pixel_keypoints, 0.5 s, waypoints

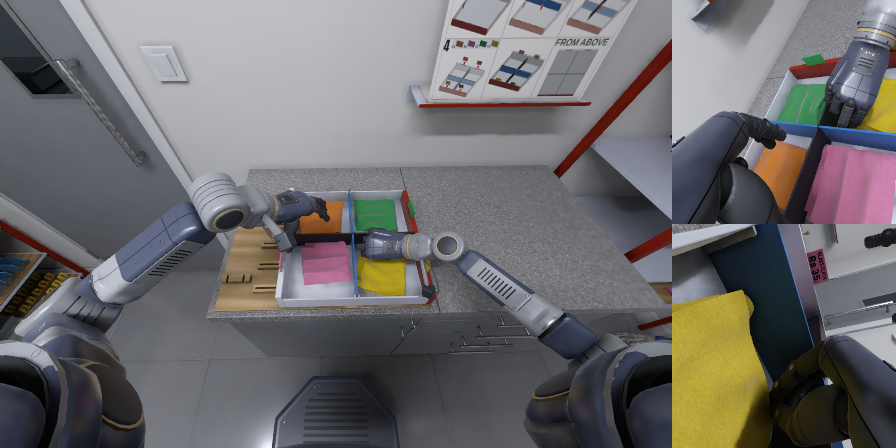R 90 74 712, -25 6 97, -97 -6 -25, 0, tips 15 44 122, 23 51 124, 6 52 124, -10 43 58, -21 41 53. L -67 17 568, 7 55 83, -67 64 -36, 96, tips 15 10 123, 24 -104 125, 7 -104 126, -10 -40 66, -21 -39 60. Base. Head 0 52. Camera 641, 0 -61 -79

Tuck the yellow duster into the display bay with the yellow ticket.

R551536481537534486528534483t500490501i501508501m500507501r500498508l501497504 Lt500500500i500500500m500500500r500499500l500500500 B500500500
